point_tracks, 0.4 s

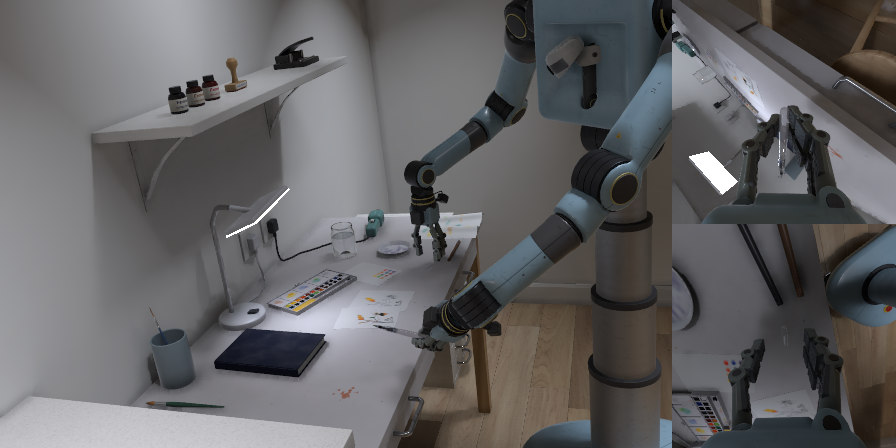R 258 82 1893, 15 93 33, 76 10 -64, 51. L 180 236 1414, -30 41 86, -13 88 -46, 8. Camera 781, -15 -93 -33
0: (423.7, 212.0, 1.853)
1: (417.5, 250.9, 1.915)
2: (439.4, 254.3, 1.870)
10: (447.9, 320.7, 1.311)
11: (421.6, 343.5, 1.408)
12: (422.6, 330.7, 1.421)

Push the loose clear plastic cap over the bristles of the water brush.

0: (425.0, 219.9, 1.864)
1: (422.4, 258.9, 1.919)
2: (437.1, 261.4, 1.887)
10: (447.9, 320.7, 1.311)
11: (421.7, 341.8, 1.409)
12: (422.4, 332.5, 1.419)
